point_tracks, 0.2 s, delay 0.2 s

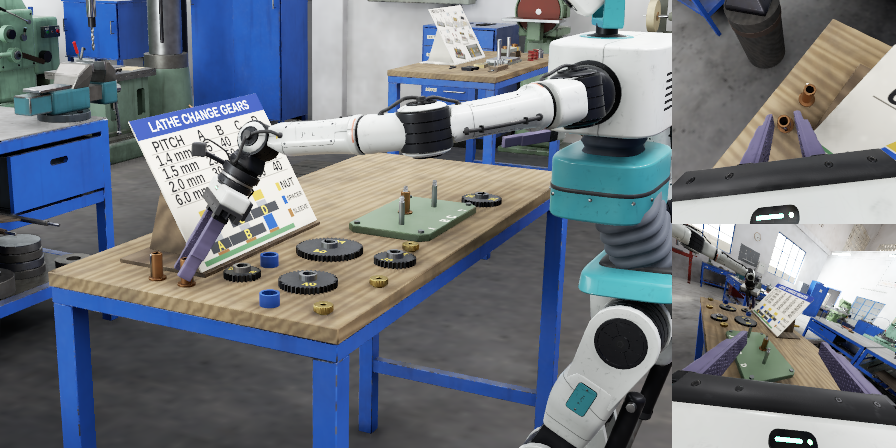R 347 -212 2343, -90 18 -41, -44 -44 78, 128. L -263 78 1815, -51 86 8, -28 -25 93, 36. Base. Camera 1441, 0 -97 -26
0: (532.8, 121.5, 2.391)
1: (507.8, 141.3, 2.285)
2: (471.2, 117.0, 2.401)
10: (218.5, 208.7, 1.806)
11: (181.7, 263.0, 1.841)
12: (186.3, 272.5, 1.790)
base: (0.000, 0.000, 0.000)

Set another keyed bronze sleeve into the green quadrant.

0: (532.9, 121.3, 2.391)
1: (507.9, 141.1, 2.285)
2: (471.3, 116.8, 2.400)
10: (218.5, 208.5, 1.805)
11: (183.1, 265.8, 1.825)
12: (184.7, 269.2, 1.806)
